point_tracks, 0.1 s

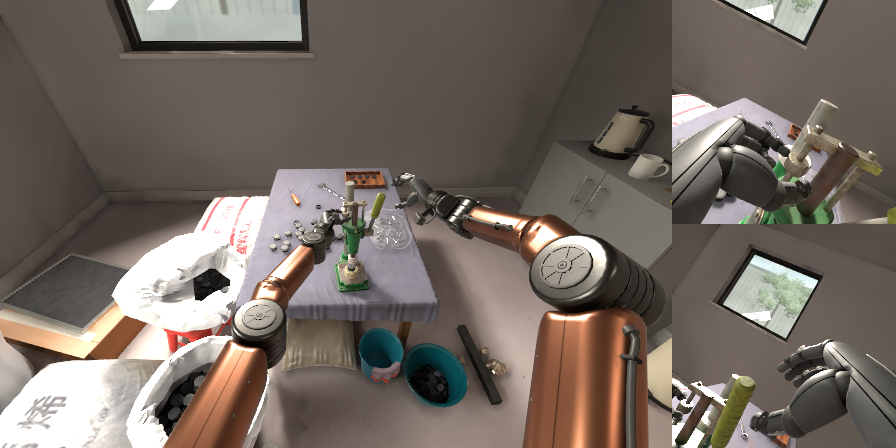R 171 -83 787, -54 17 82, -10 -98 14, 50, tips 12 8 105, 18 71 105, 3 71 105, -10 72 102. L 28 -29 937, 79 -17 59, 59 50 -64, 20, tips 12 -17 104, 12 -62 105, 5 -36 62, -8 -34 55. Camera 882, 0 -79 -62
0: (430.8, 180.9, 0.688)
1: (397.4, 205.9, 0.782)
2: (394.1, 181.6, 0.792)
3: (0.012, 0.008, 0.105)
4: (0.018, 0.071, 0.105)
5: (0.003, 0.071, 0.105)
6: (-0.010, 0.072, 0.102)
10: (313.3, 220.0, 0.866)
11: (346.9, 217.2, 0.924)
12: (339.7, 211.5, 0.950)
13: (0.012, -0.017, 0.104)
14: (0.012, -0.062, 0.105)
15: (0.005, -0.036, 0.062)
16: (-0.008, -0.034, 0.055)

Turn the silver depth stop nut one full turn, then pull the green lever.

0: (430.8, 180.9, 0.688)
1: (397.4, 205.9, 0.782)
2: (394.1, 181.5, 0.792)
6: (-0.010, 0.071, 0.102)
10: (316.3, 221.8, 0.856)
11: (347.0, 216.0, 0.926)
12: (339.1, 211.3, 0.947)
13: (0.012, -0.020, 0.104)
14: (0.012, -0.059, 0.105)
15: (0.005, -0.037, 0.062)
